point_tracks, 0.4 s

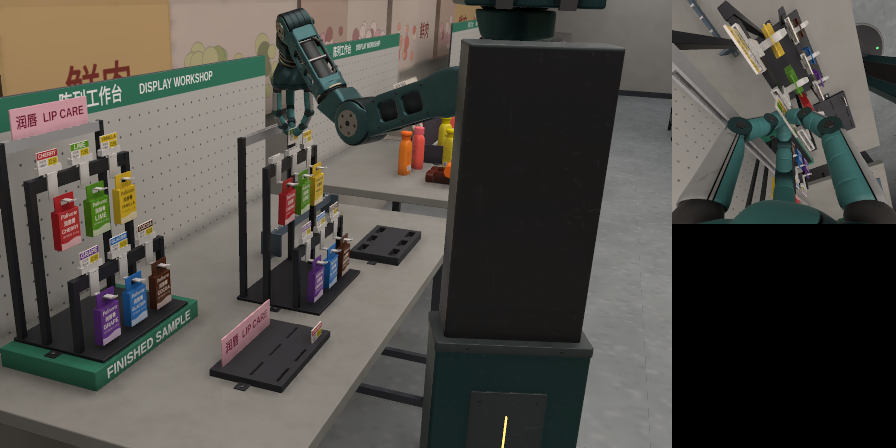R -101 -219 1628, -1 95 31, 15 31 -94, 0, tips 0 -7 152, 10 6 153, -6 4 152. Base. Camera 700, 3 -95 -32
0: (290.7, 75.1, 1.590)
1: (290.6, 127.2, 1.637)
2: (291.4, 128.8, 1.618)
3: (0.000, -0.007, 0.152)
4: (0.010, 0.006, 0.153)
5: (-0.006, 0.004, 0.152)
base: (0.000, 0.000, 0.000)

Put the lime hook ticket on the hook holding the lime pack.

0: (290.1, 79.0, 1.592)
1: (289.5, 130.7, 1.640)
2: (290.4, 132.4, 1.621)
3: (0.000, 0.003, 0.146)
4: (-0.006, -0.004, 0.144)
5: (0.006, -0.003, 0.144)
